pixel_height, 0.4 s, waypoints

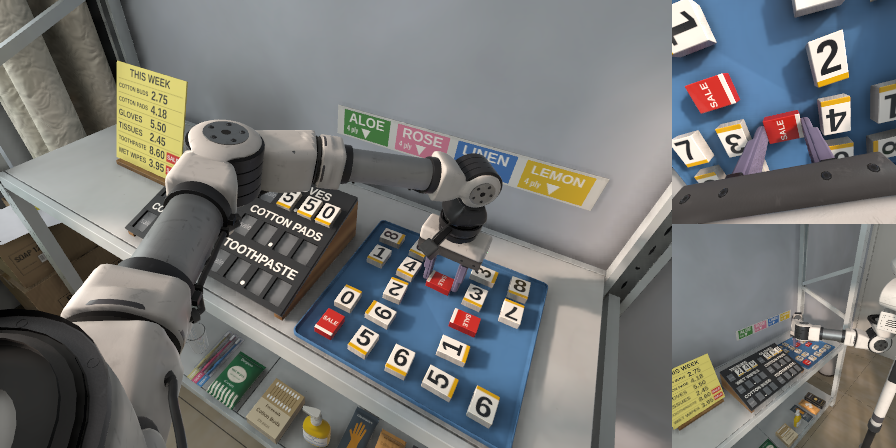R 215 543 474, -1 100 0, -84 -1 55, 45. Base. Camera 567, 2 66 75, 100 -2 0

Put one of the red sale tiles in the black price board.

R438253084501495500494 B500500500
